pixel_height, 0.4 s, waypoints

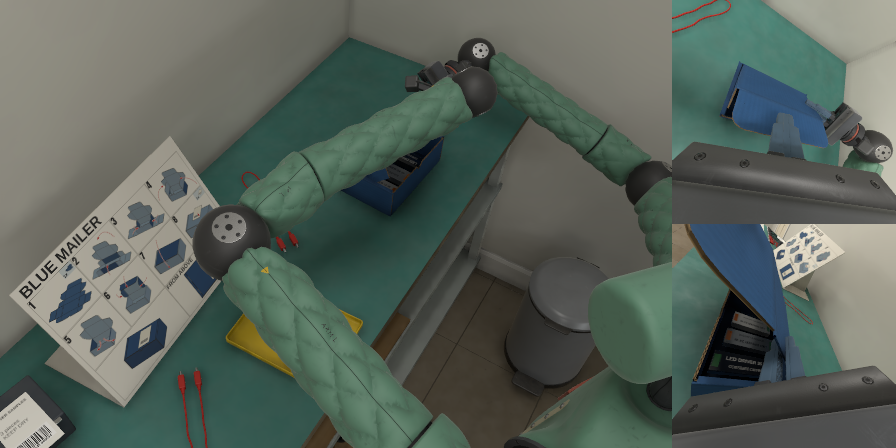R 181 989 1176, -77 35 -54, -60 -70 39, 7. L 178 879 1031, -33 75 57, 50 -37 78, 0. Base. Camera 1127, 1 77 64, 100 -1 0

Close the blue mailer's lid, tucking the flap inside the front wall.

R409111137499500500499 L434094238503494516500 B500500500
